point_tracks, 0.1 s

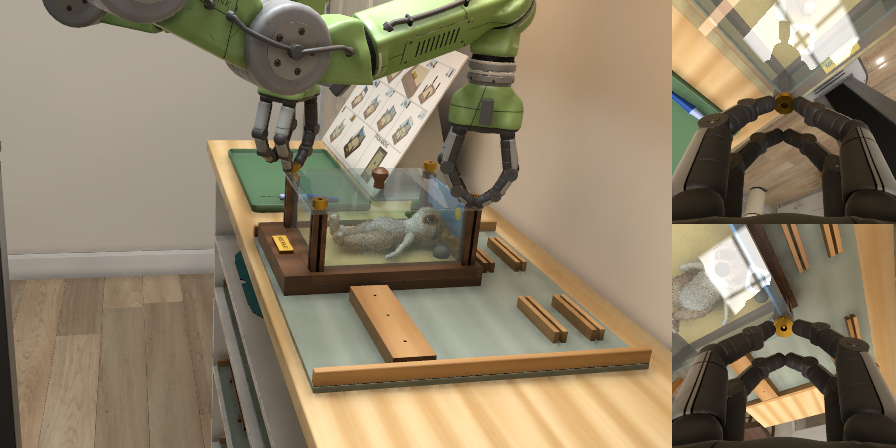R 183 -36 1062, -8 95 29, 98 13 -15, 14, tips 18 -15 146, 18 15 147, -18 7 143, -18 -6 143. L -77 -97 1179, -12 92 37, -46 27 -84, 14, tips 18 15 147, 18 -15 146, -18 -7 143, -18 6 143. Base. Camera 455, 7 -94 -34
0: (485.8, 104.9, 1.027)
1: (460.6, 194.0, 1.065)
2: (486.8, 197.2, 1.060)
3: (0.018, -0.015, 0.146)
4: (0.018, 0.015, 0.147)
5: (-0.018, 0.007, 0.143)
6: (-0.018, -0.006, 0.143)
10: (290.2, 75.4, 1.135)
11: (276.0, 159.1, 1.164)
12: (288.2, 154.3, 1.193)
13: (0.018, 0.015, 0.147)
14: (0.018, -0.015, 0.146)
15: (-0.018, -0.007, 0.143)
16: (-0.018, 0.006, 0.143)
base: (0.000, 0.000, 0.000)

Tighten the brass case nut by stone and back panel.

0: (485.6, 104.6, 1.027)
1: (465.8, 194.4, 1.064)
2: (481.1, 196.2, 1.061)
3: (0.019, -0.007, 0.143)
4: (0.017, 0.003, 0.142)
5: (-0.018, 0.005, 0.142)
6: (-0.018, -0.004, 0.142)
10: (289.7, 75.0, 1.135)
11: (278.3, 157.7, 1.170)
12: (285.4, 154.9, 1.187)
13: (0.018, 0.005, 0.144)
14: (0.019, -0.004, 0.142)
15: (-0.018, -0.005, 0.142)
16: (-0.018, 0.004, 0.142)
